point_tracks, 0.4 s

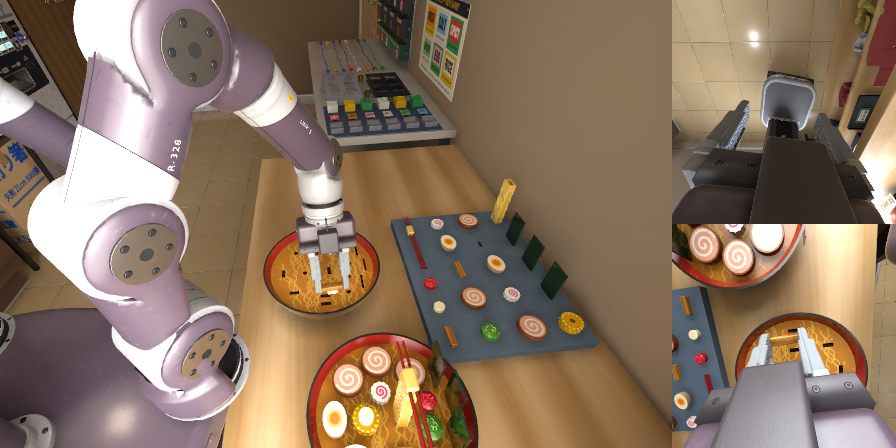R -8 103 592, 9 92 38, -99 14 -9, 39. L -425 52 735, 3 75 67, 100 4 -9, 94. Base. Camera 594, -3 -74 -67
0: (323.5, 218.5, 0.546)
1: (346.5, 277.8, 0.594)
2: (314.3, 282.8, 0.589)
10: (120.2, 204.4, 0.655)
11: (169.4, 247.6, 0.730)
12: (121.4, 245.2, 0.740)
base: (0.000, 0.000, 0.000)

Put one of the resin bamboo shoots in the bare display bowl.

0: (317.5, 228.9, 0.553)
1: (336.2, 288.1, 0.600)
2: (309.4, 290.6, 0.597)
10: (120.3, 204.4, 0.655)
11: (169.5, 247.5, 0.730)
12: (121.5, 245.2, 0.741)
